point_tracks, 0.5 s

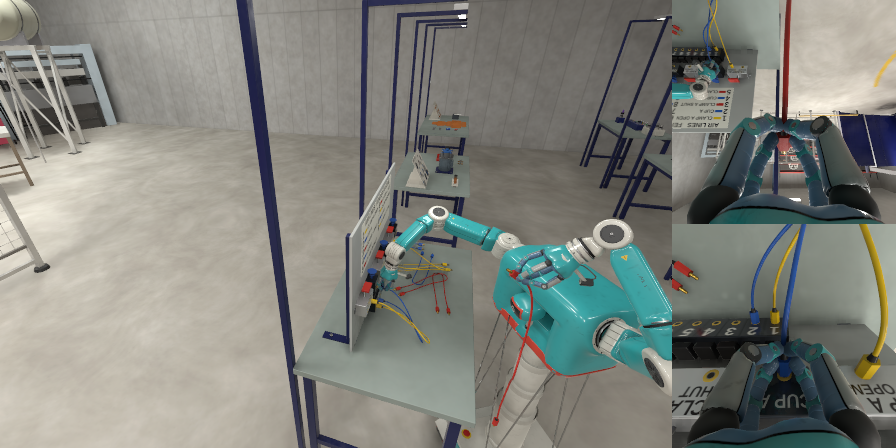R 232 301 1559, -13 84 52, -90 12 -42, 12, tips 0 -8 123, 7 0 122, 0 17 123, -16 0 123. L 488 142 858, -63 55 54, 28 82 -50, 11, tips 0 8 120, 9 0 122, 0 -17 123, -16 0 123. Base. Camera 1230, -2 -88 -48
0: (389.7, 267.1, 1.496)
1: (387.0, 286.0, 1.565)
2: (381.3, 287.3, 1.552)
3: (0.000, -0.008, 0.123)
4: (0.007, 0.000, 0.122)
5: (0.000, 0.017, 0.123)
6: (-0.016, 0.000, 0.123)
10: (569.7, 254.5, 0.792)
11: (526.0, 282.9, 0.850)
12: (519.2, 272.1, 0.866)
13: (0.000, 0.008, 0.120)
14: (0.009, 0.000, 0.122)
15: (0.000, -0.017, 0.123)
16: (-0.016, 0.000, 0.123)
base: (0.000, 0.000, 0.000)

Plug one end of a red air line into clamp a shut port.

0: (385.5, 266.1, 1.502)
1: (381.7, 285.3, 1.569)
2: (378.2, 286.1, 1.561)
3: (0.000, 0.022, 0.097)
4: (-0.031, 0.000, 0.083)
5: (0.000, -0.022, 0.088)
6: (0.024, 0.000, 0.087)
10: (569.7, 254.4, 0.793)
11: (524.8, 280.8, 0.853)
12: (520.4, 273.9, 0.863)
13: (0.000, -0.016, 0.100)
14: (-0.028, 0.000, 0.085)
15: (0.000, 0.023, 0.087)
16: (0.023, 0.000, 0.088)
